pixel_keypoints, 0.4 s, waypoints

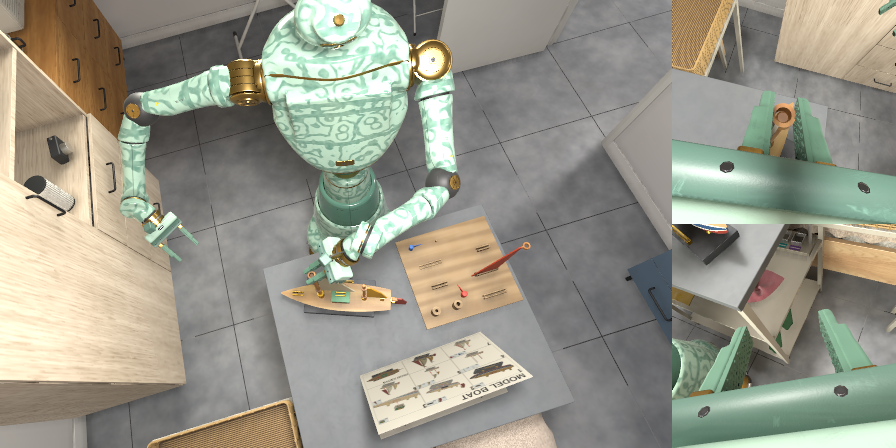R -482 84 1322, 64 69 34, -65 72 -24, 62. L -69 138 1096, -69 48 55, -31 -87 38, 19. Base. Camera 1414, -7 -37 -93

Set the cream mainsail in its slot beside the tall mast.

R322499500360523500341551500 L504548505472572502474581508 B500500499
